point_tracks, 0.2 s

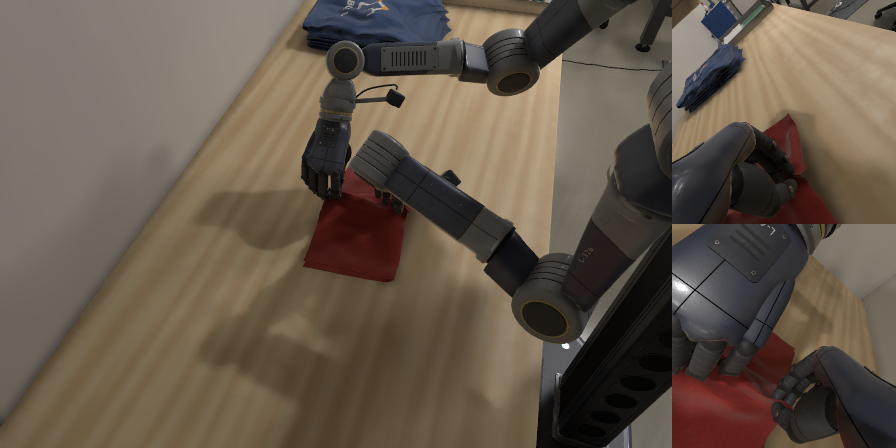R 0 -64 1003, 4 65 76, -32 73 -61, 0, tips 16 41 122, 21 56 125, 4 56 124, -13 53 122, -28 55 109. L 117 -34 974, 3 66 75, -32 72 -62, 0, tips 16 -40 123, 20 -59 124, 5 -51 125, -12 -51 121, -27 -53 109. Base. Camera 778, -3 -65 -76
0: (332.7, 141.5, 0.912)
1: (336.8, 186.0, 1.009)
2: (333.5, 193.2, 0.997)
3: (0.016, 0.041, 0.122)
4: (0.021, 0.056, 0.125)
5: (0.004, 0.056, 0.124)
6: (-0.013, 0.053, 0.122)
7: (-0.028, 0.055, 0.109)
10: (402.9, 156.1, 0.884)
11: (397.1, 208.6, 0.968)
12: (399.7, 201.0, 0.980)
13: (0.016, -0.040, 0.123)
14: (0.020, -0.059, 0.124)
15: (0.005, -0.051, 0.125)
16: (-0.012, -0.051, 0.121)
17: (-0.027, -0.053, 0.109)
base: (0.000, 0.000, 0.000)

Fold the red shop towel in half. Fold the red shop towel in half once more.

0: (333.4, 146.8, 0.921)
1: (337.0, 190.5, 1.018)
2: (333.7, 197.7, 1.006)
3: (0.016, 0.045, 0.121)
4: (0.021, 0.053, 0.123)
5: (0.004, 0.055, 0.124)
6: (-0.013, 0.054, 0.122)
10: (402.4, 160.9, 0.893)
11: (396.7, 212.5, 0.977)
12: (399.3, 205.0, 0.989)
13: (0.016, -0.047, 0.120)
14: (0.020, -0.057, 0.124)
15: (0.005, -0.048, 0.124)
17: (-0.027, -0.052, 0.109)
